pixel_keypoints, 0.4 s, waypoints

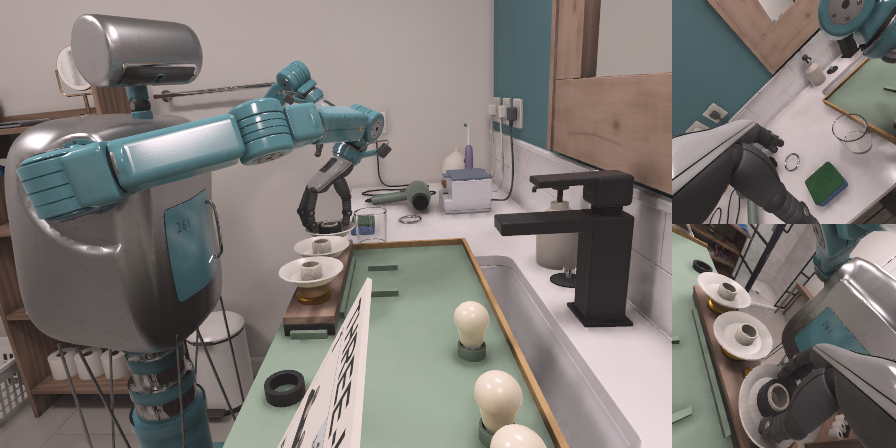R -14 -2 936, 10 96 28, -92 19 -33, 56, tips 15 11 125, 24 82 126, 6 83 126. L 10 -194 1170, 9 96 28, -99 6 14, 96, tips 15 12 123, 21 -106 124, 4 -106 125. Base. Camera 368, -9 -96 -28

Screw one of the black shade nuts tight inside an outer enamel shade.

R487413501507493498479501503t500506500i500495500m500494500 L499320500
